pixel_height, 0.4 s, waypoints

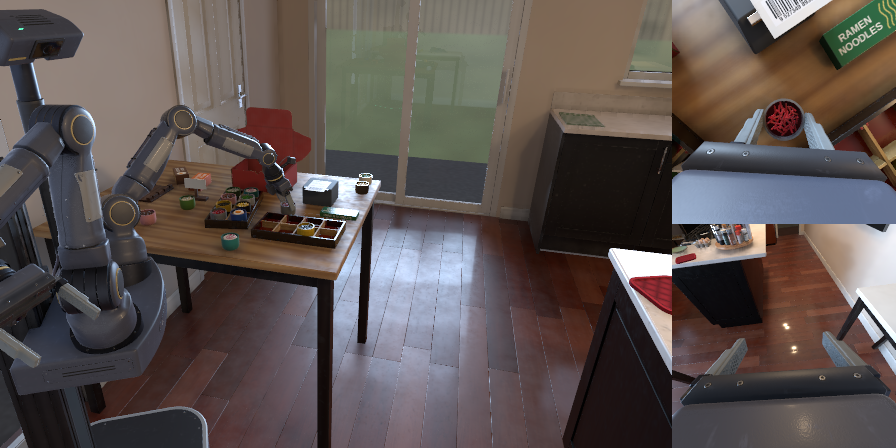R -413 480 608, 83 50 -25, -29 0 -96, 110. L -170 717 1687, 30 93 23, 59 1 -81, 57. Base. Camera 758, 1 43 90, 100 -2 0

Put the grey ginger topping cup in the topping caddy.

R063332278500500500500 L291196082499507499494 B500500500
